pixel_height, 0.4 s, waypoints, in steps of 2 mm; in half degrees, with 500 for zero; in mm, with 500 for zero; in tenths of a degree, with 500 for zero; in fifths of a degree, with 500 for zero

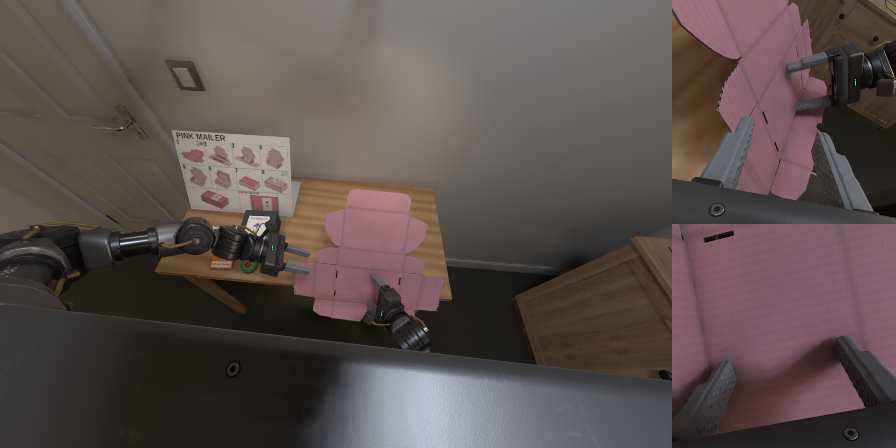R 117 751 235, -32 57 76, 7 -79 61, 85. L -87 628 278, 87 49 -4, 8 -22 -97, 50. Base. Head 6 57. Camera 1557, 0 84 55, 100 0 0

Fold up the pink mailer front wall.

R372291401539502496499 L309254466487516485500 B500500500 E499500
